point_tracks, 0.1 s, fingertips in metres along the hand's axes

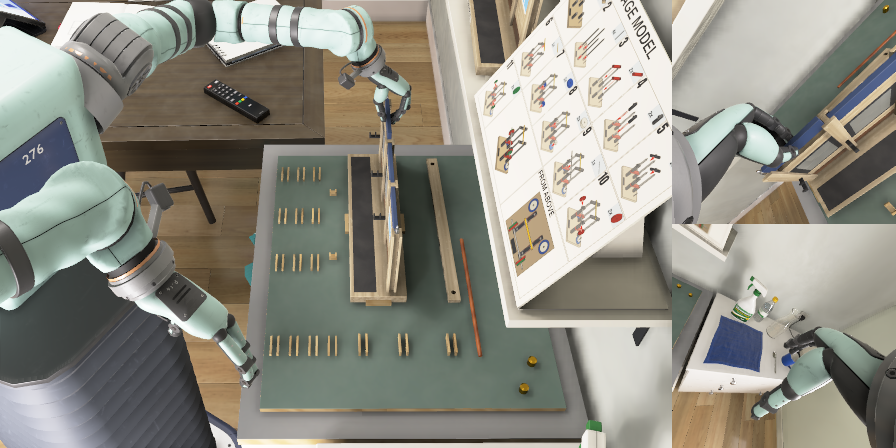R -131 133 748, 0 65 76, 85 40 -34, 81, tips 13 -10 103, 18 89 104, 3 90 105. L 103 -207 1377, -8 67 74, -100 -5 -7, 3, tips 14 -31 104, 19 -46 105, 4 -47 105. Base. Camera 1106, 0 -65 -76
0: (193.4, 281.7, 0.657)
1: (173.7, 327.8, 0.765)
2: (249.4, 371.8, 0.731)
3 thumb: (0.013, -0.010, 0.103)
4 index: (0.018, 0.089, 0.104)
5 middle: (0.003, 0.090, 0.105)
10: (397.3, 64.3, 1.288)
11: (382.2, 115.7, 1.376)
12: (393.9, 116.4, 1.378)
13 thumb: (0.014, -0.031, 0.104)
14 index: (0.019, -0.046, 0.105)
15 middle: (0.004, -0.047, 0.105)
base: (0.000, 0.000, 0.000)

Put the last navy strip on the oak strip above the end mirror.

0: (193.6, 281.4, 0.657)
1: (173.8, 327.6, 0.765)
2: (249.5, 371.6, 0.731)
10: (397.6, 69.1, 1.290)
11: (383.1, 118.8, 1.381)
12: (393.3, 119.4, 1.382)
13 thumb: (0.015, -0.044, 0.099)
14 index: (0.017, -0.038, 0.102)
15 middle: (0.004, -0.042, 0.103)
